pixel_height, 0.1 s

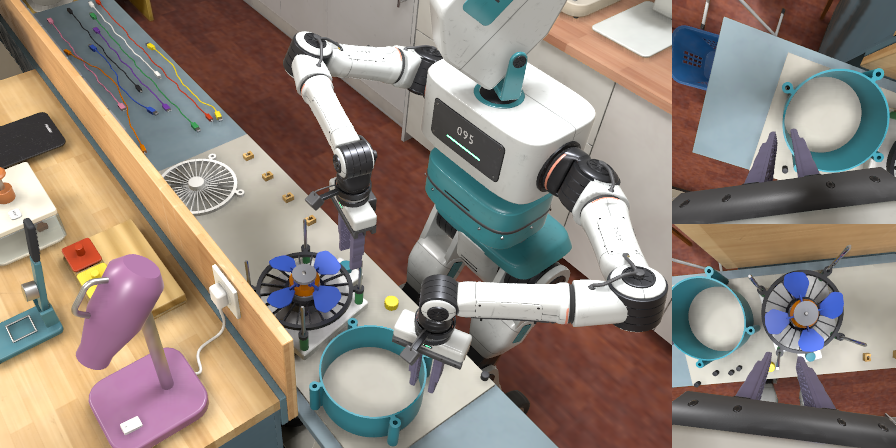R 37 1081 948, 0 100 0, -37 0 93, 45. L 174 1153 691, 0 100 0, -89 0 45, 26. Base. Camera 1272, 0 72 69, 100 -1 0

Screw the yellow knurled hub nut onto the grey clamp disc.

R371260167500503499500 L423380119 B500500500
